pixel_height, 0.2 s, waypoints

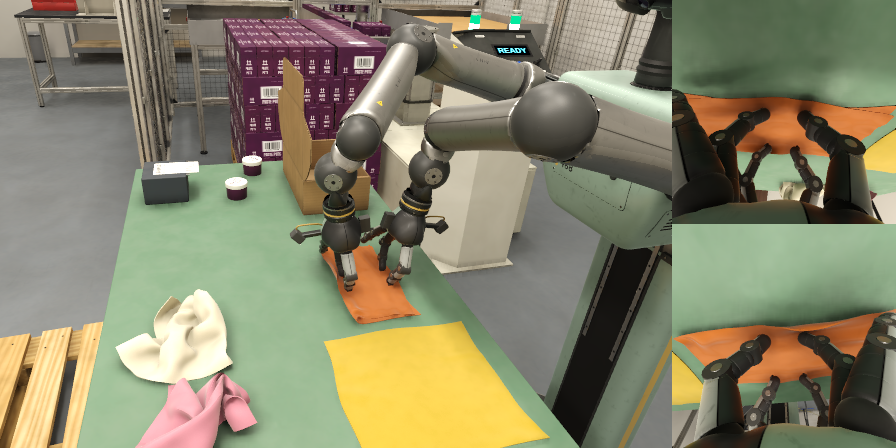R 42 569 819, 12 99 6, -26 -3 97, 31, tips 0 -25 144, 23 99 132, 0 24 146, -23 102 130. L 131 568 845, -25 97 -3, 26 3 -96, 31, tips 0 25 144, 23 -102 129, 0 -24 146, -23 -102 129. Base. Camera 587, 2 48 88, 100 -4 0

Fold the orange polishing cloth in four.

R344277014501500500487t500505500i500499501m500489497r500495504 L387271016500500500501t500501500i500500500m500499500r500500500 B500500500
